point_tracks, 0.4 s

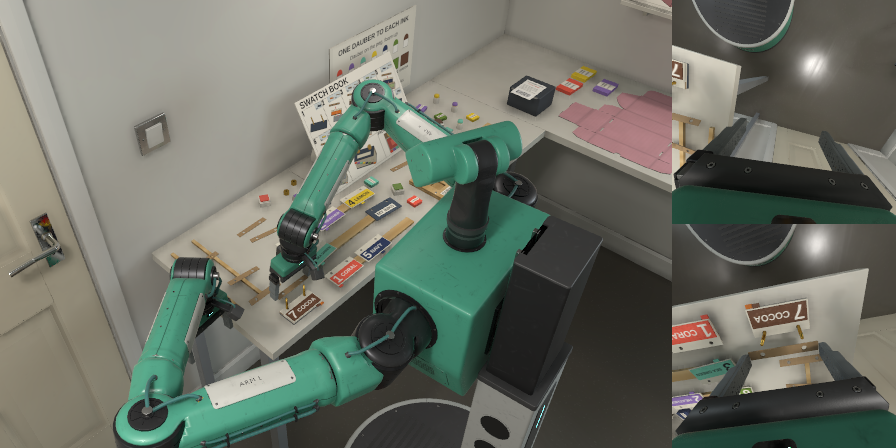R -111 145 1592, -12 64 75, -69 49 -54, 99. L -277 254 1412, 2 73 68, -60 55 -58, 106. Base. Camera 2055, 0 -74 -68
0: (293.5, 252.0, 1.501)
1: (307.0, 268.9, 1.624)
2: (271.9, 295.2, 1.560)
10: (199.7, 303.4, 1.331)
11: (187.1, 358.4, 1.376)
12: (228.6, 320.6, 1.449)
base: (0.000, 0.000, 0.000)

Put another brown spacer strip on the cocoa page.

0: (294.9, 253.0, 1.500)
1: (307.9, 270.2, 1.622)
2: (273.7, 295.9, 1.559)
10: (199.7, 303.5, 1.330)
11: (187.1, 358.5, 1.376)
12: (228.6, 320.6, 1.449)
